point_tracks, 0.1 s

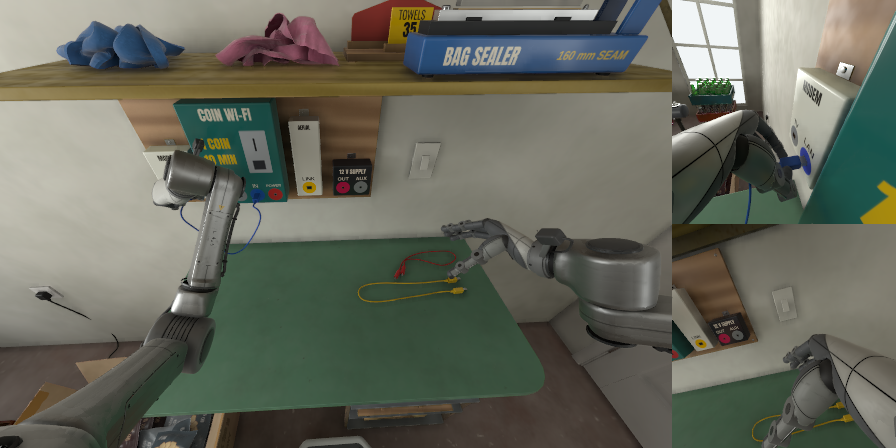R 248 54 517, -71 35 60, 28 -64 71, 104, tips 9 -10 133, 25 112 135, 6 113 135, -11 113 131. L -411 -73 670, -5 17 98, 100 -7 6, 3, tips 17 -36 122, 19 -63 124, 7 -49 67, -11 -47 60. Base. Head -3 42. Camera 671, 0 -74 -67
0: (513.9, 229.2, 0.444)
1: (451.3, 270.3, 0.473)
2: (447.8, 229.1, 0.561)
3: (0.009, -0.010, 0.133)
4: (0.025, 0.112, 0.135)
5: (0.006, 0.113, 0.135)
6: (-0.011, 0.113, 0.131)
10: (160.3, 182.6, 0.552)
11: (193.3, 196.9, 0.670)
12: (184.7, 197.5, 0.669)
13: (0.017, -0.036, 0.122)
14: (0.019, -0.063, 0.124)
15: (0.007, -0.049, 0.067)
16: (-0.011, -0.047, 0.060)
base: (0.000, 0.000, 0.000)
head: (-0.054, 0.734)

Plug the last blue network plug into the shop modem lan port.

0: (513.6, 229.0, 0.445)
1: (451.1, 270.1, 0.473)
2: (447.6, 229.0, 0.561)
10: (162.3, 180.9, 0.558)
11: (194.0, 195.4, 0.676)
12: (186.8, 195.9, 0.675)
13: (0.020, -0.050, 0.117)
14: (0.021, -0.048, 0.116)
15: (0.007, -0.048, 0.068)
